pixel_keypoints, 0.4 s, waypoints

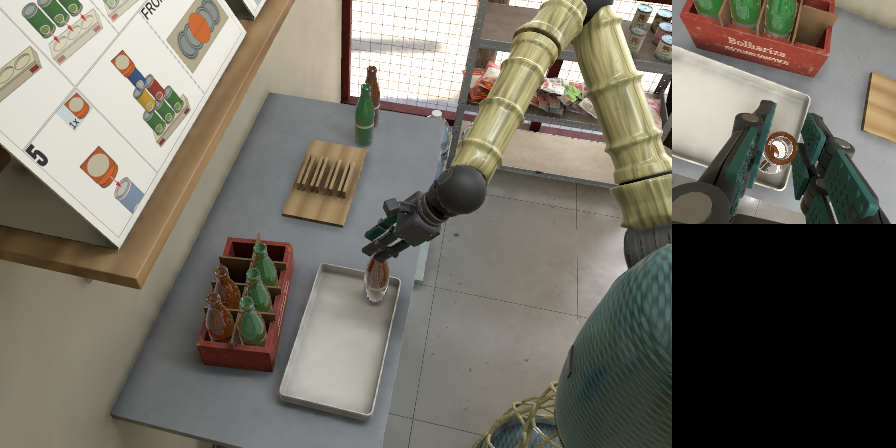R 85 41 1210, -58 44 69, 17 -76 63, 27. Camera 1167, 0 -63 -77

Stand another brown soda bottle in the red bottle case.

R570457452527507462529495448
